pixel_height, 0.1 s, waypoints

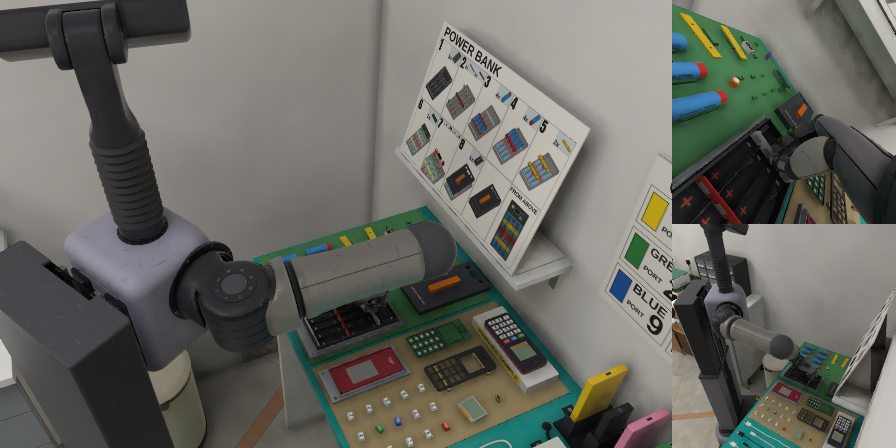R 74 1019 858, 9 99 5, 85 -11 52, 0, tips 13 34 103, 19 44 105, 5 42 105, -9 37 47. Base. Camera 1052, 0 67 74, 100 0 0

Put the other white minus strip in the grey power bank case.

R370306033t499500500i500499500m500499500r500499500 B500501500
